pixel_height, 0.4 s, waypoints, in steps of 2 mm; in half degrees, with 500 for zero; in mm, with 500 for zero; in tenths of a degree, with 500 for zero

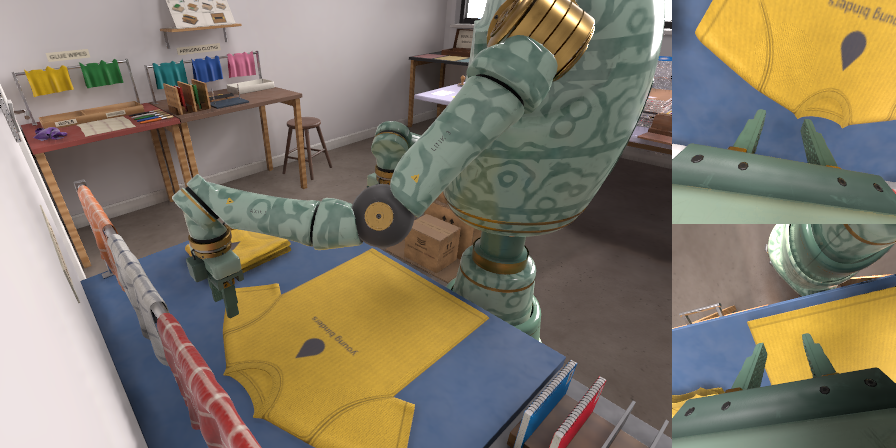R 109 496 851, 0 100 1, 62 1 -78, 49. L -228 491 576, -1 100 0, 63 1 -78, 49. Base. Camera 1376, -2 50 87, 100 4 0

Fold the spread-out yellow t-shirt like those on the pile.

R388247405500500500500 L232328408
